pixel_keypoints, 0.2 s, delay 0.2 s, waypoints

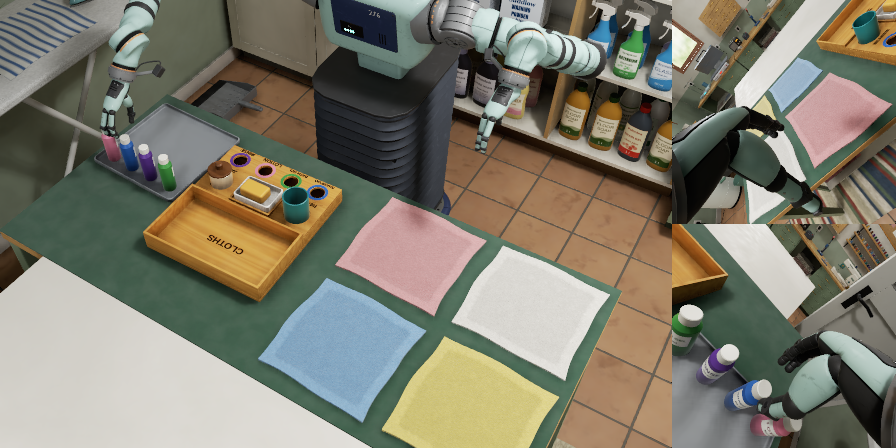R -511 -233 1829, 2 67 74, -52 64 -56, 46, tips 13 10 104, 18 69 105, 4 69 105. L 331 -193 1645, 2 67 74, 53 -64 56, 81, tips 13 10 103, 18 -89 104, 3 -89 105. Base. Camera 1333, -2 -67 -74

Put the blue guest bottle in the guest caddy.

R277309513299354513279380511t500500500i500500500m500501500 L659299500 B500500500
